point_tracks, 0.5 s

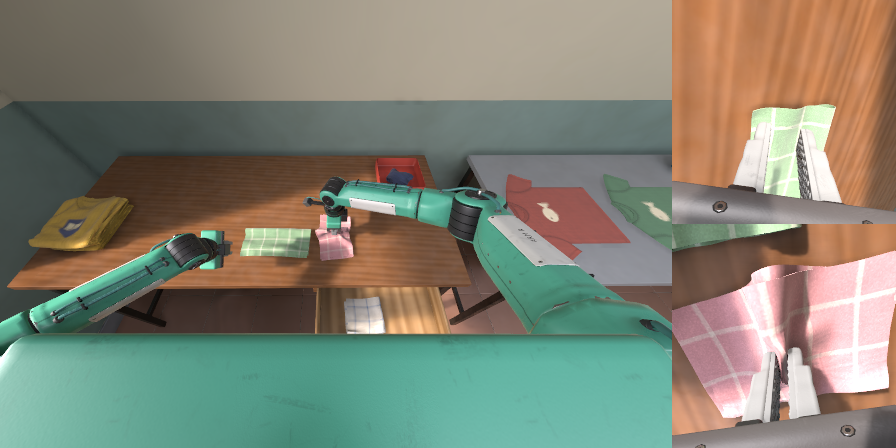R -6 24 854, 0 58 82, 3 -82 58, 8. L -365 82 767, 0 6 100, 0 -100 6, 22. Base. Head 0 54. Camera 1538, 0 -58 -81
0: (333.3, 209.4, 0.756)
1: (333.3, 232.5, 0.846)
2: (333.5, 226.3, 0.862)
10: (207.0, 248.9, 0.647)
11: (227.3, 240.9, 0.769)
12: (226.9, 253.3, 0.766)
base: (0.000, 0.000, 0.000)
head: (0.001, 0.948)

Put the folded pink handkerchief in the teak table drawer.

0: (333.2, 198.5, 0.712)
1: (333.2, 223.8, 0.802)
2: (333.4, 218.0, 0.817)
10: (207.0, 248.9, 0.647)
11: (227.3, 241.0, 0.768)
12: (226.9, 253.4, 0.766)
